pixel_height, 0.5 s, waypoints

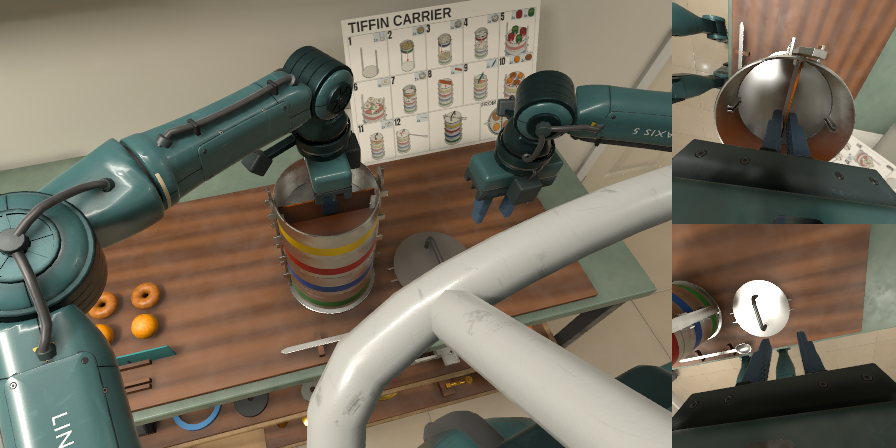R 232 553 390, 0 100 1, 97 0 24, 36. L -20 508 378, 2 100 1, -23 0 97, 9. Base. Camera 748, -1 83 55, 100 2 0

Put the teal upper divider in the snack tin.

R492210194 L325195254500500500506 B500500500
